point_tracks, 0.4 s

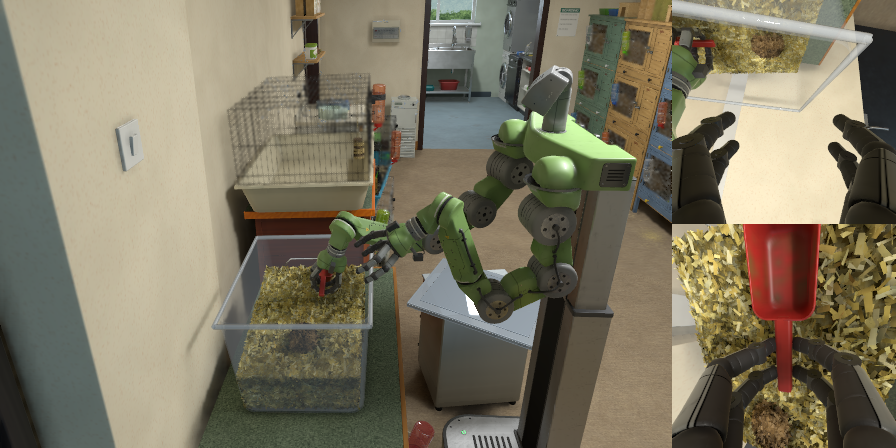R -45 204 1699, -29 78 56, 96 27 12, 13, tips 18 -13 145, 18 16 146, -18 16 146, -18 -13 145. L 73 97 1369, -81 52 28, 1 48 -88, 109, tips 19 63 147, 18 -62 147, -18 -62 147, -18 63 147. Camera 1856, -1 -91 -41
0: (331.8, 257.9, 1.633)
1: (316.6, 283.8, 1.697)
2: (326.2, 286.3, 1.701)
3: (0.018, -0.013, 0.145)
4: (0.018, 0.016, 0.146)
5: (-0.018, 0.016, 0.146)
6: (-0.018, -0.013, 0.145)
10: (400.8, 236.5, 1.336)
11: (364.0, 273.6, 1.312)
12: (361.3, 247.1, 1.426)
13: (0.019, 0.063, 0.147)
14: (0.018, -0.062, 0.147)
15: (-0.018, -0.062, 0.147)
16: (-0.018, 0.063, 0.147)

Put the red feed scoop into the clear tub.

0: (331.3, 261.3, 1.638)
1: (317.8, 287.5, 1.703)
2: (323.6, 289.0, 1.706)
3: (0.018, 0.001, 0.139)
4: (0.018, -0.009, 0.135)
5: (-0.018, -0.009, 0.134)
6: (-0.018, 0.007, 0.136)
15: (-0.018, -0.062, 0.146)
